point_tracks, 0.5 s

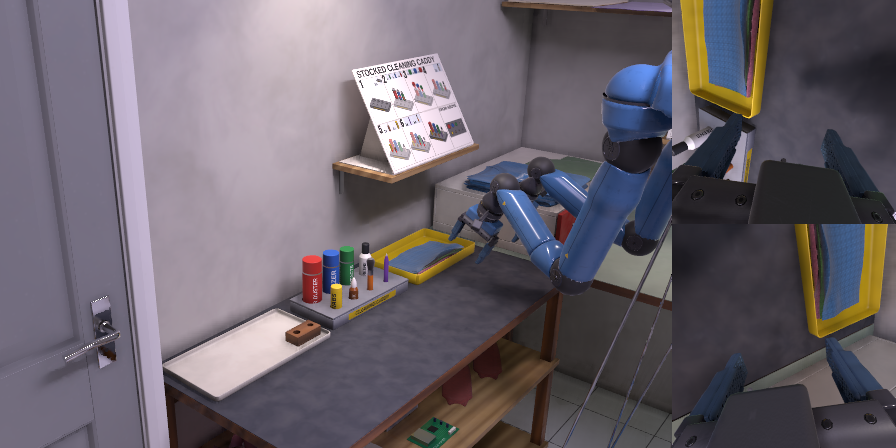R 504 10 2207, -34 73 59, -68 -63 38, 90. L 368 66 2061, -34 73 59, 68 63 -38, 91. Base. Camera 938, 0 -93 -36
0: (522.1, 196.3, 2.136)
1: (516.6, 237.9, 2.186)
2: (488.6, 214.8, 2.228)
10: (485.6, 215.1, 1.990)
11: (480.7, 259.2, 2.040)
12: (451.3, 234.1, 2.082)
base: (0.000, 0.000, 0.000)

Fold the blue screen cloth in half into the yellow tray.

0: (529.5, 195.5, 2.119)
1: (525.4, 238.1, 2.167)
2: (495.6, 214.8, 2.212)
10: (493.5, 214.4, 1.974)
11: (489.7, 259.5, 2.022)
12: (458.7, 234.1, 2.066)
